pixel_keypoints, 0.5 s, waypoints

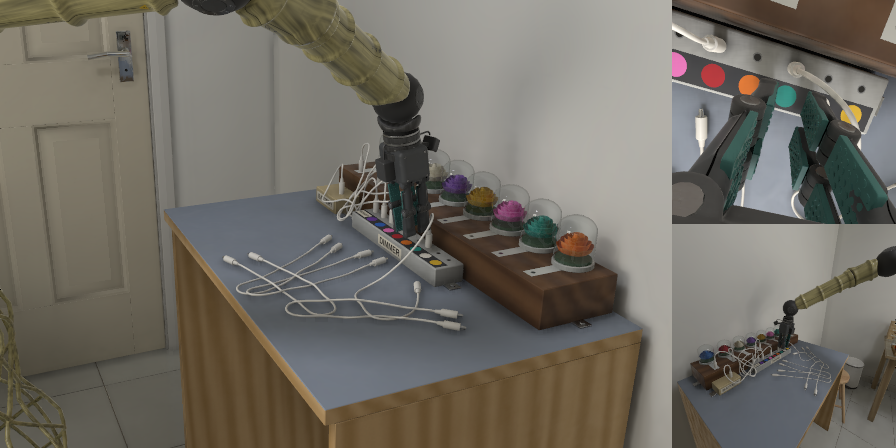R 134 -5 1437, 14 90 42, 43 32 -84, 22. Base. Camera 591, 1 -94 -35

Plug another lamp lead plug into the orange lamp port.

R568369464544464461585478454 B500500501
